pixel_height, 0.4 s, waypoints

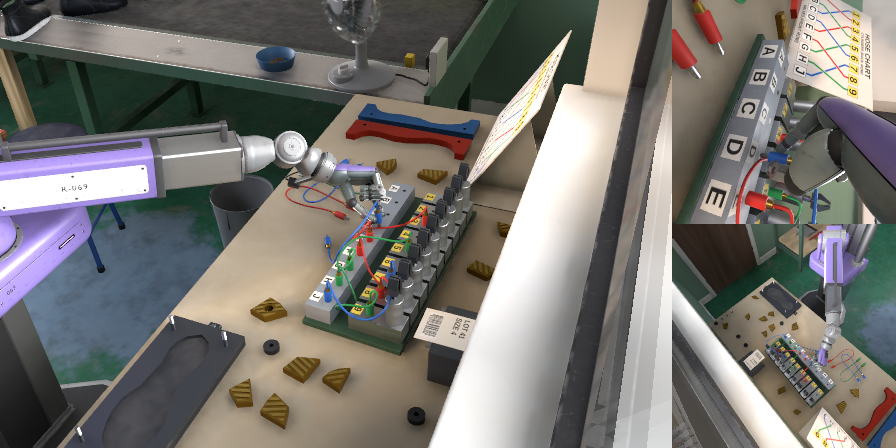R 47 886 1178, 48 67 -57, 78 -3 63, 0, tips 15 33 122, 16 58 121, 7 33 72, -8 29 65, -17 31 57. Base. Camera 962, -3 61 79, 100 4 0

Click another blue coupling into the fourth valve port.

R376214074t501509497i500495499m500500501r499500499l501500501 B500500500
